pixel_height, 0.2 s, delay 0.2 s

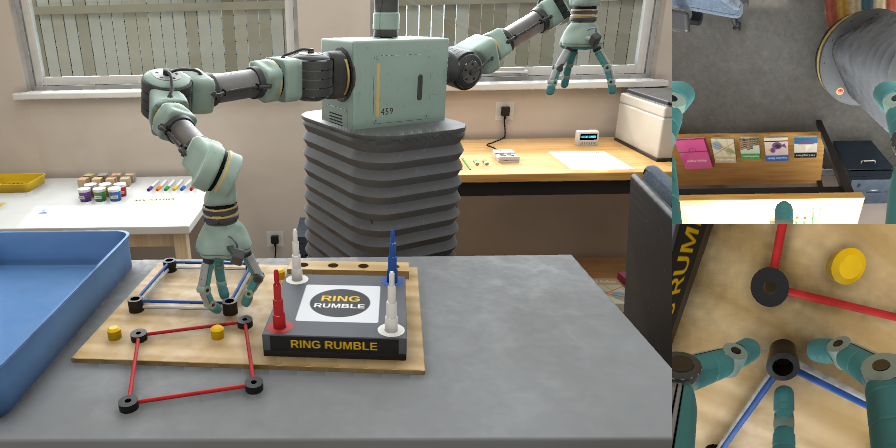R -204 490 969, 0 100 0, -100 0 8, 43, tips 0 -30 147, 25 15 147, -26 15 147. L 576 200 1486, -1 100 0, -89 -1 -47, 142, tips 0 82 147, 71 -41 147, -71 -41 147. Base. Camera 528, -1 34 94, 100 2 0

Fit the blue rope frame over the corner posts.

R228298037500500500490t500505500i495497500m504498500 L575086328500500500500 B500500500
